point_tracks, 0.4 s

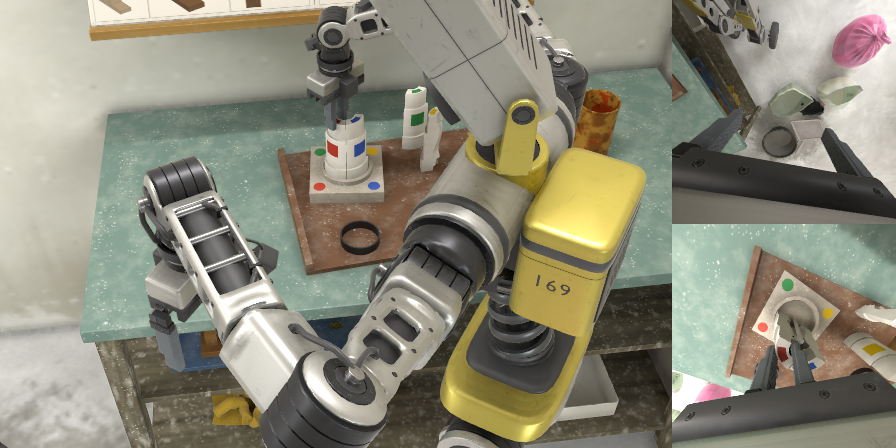R 1 -206 1698, 2 72 69, 70 -50 51, 20. L -153 117 1008, 2 72 70, -49 61 -62, 110. Base. Camera 1216, -2 -72 -70
0: (334.5, 67.8, 1.615)
1: (328.7, 123.5, 1.688)
2: (342.7, 114.7, 1.708)
10: (191.0, 251.8, 0.925)
11: (171.5, 361.9, 0.968)
12: (235.9, 286.2, 1.049)
base: (0.000, 0.000, 0.000)

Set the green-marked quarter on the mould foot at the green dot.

0: (334.4, 65.9, 1.612)
1: (326.0, 123.6, 1.681)
2: (345.3, 111.4, 1.709)
10: (191.0, 251.7, 0.925)
11: (171.4, 361.8, 0.968)
12: (235.9, 286.1, 1.049)
